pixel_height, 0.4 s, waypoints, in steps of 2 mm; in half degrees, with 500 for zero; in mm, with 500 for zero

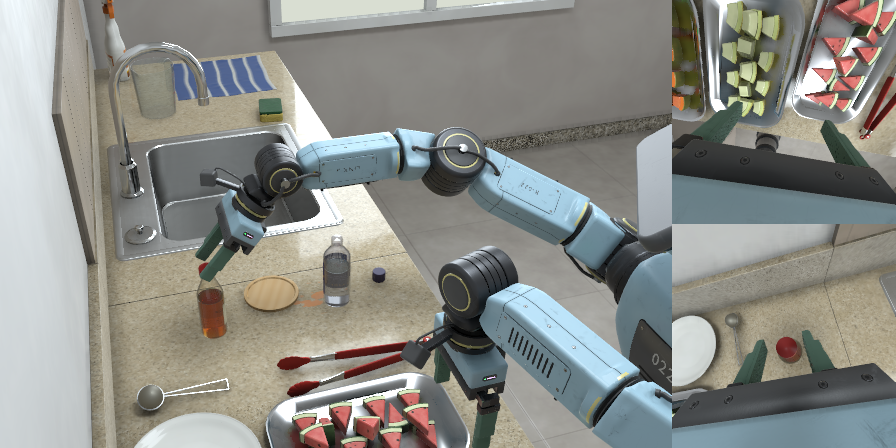R -221 735 987, -61 77 -17, -28 -1 96, 50. L 165 730 665, 0 100 0, -29 0 96, 110. Camera 1841, 0 55 83, 100 0 0

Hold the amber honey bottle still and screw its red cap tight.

R207258558500499501527 L460405556
